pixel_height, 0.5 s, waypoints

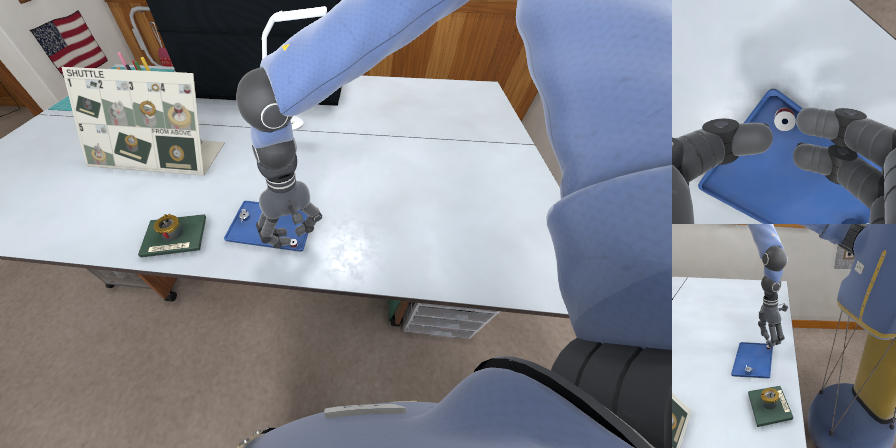R -112 567 436, 0 100 0, -91 0 -41, 16, tips 0 -20 158, 15 19 160, -15 18 160. Base. Camera 611, 0 77 64, 100 0 0

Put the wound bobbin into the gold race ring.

R292241013500500500499i500500500m500500500 B500500500
